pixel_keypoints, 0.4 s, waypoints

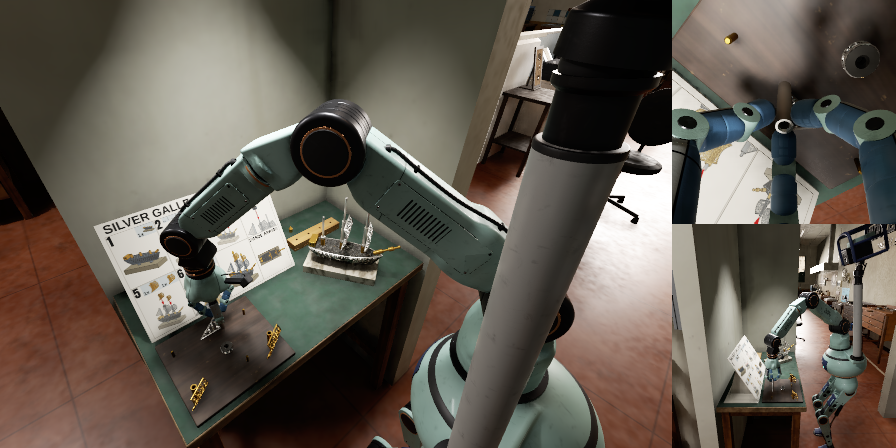R -284 212 775, -1 78 63, -50 54 -67, 13, tips 0 -15 145, 13 7 144, -12 7 144. Base. Camera 705, 5 -80 -60

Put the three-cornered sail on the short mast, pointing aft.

R369581500387621503375640497t500502502i500500503m500500503
